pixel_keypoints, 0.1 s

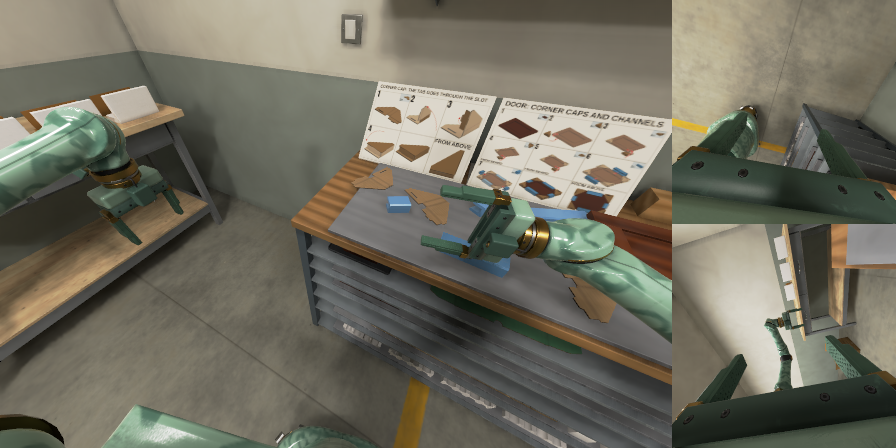R 181 -9 401, -95 -21 21, 0 71 70, 110. L -418 -1 525, 0 71 71, 41 -64 65, 98. Base. Head 12 45. Camera 495, 0 -71 -71

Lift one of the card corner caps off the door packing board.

R674514502612447502589527502 L289433501345475501298524501 B510492478 E500500
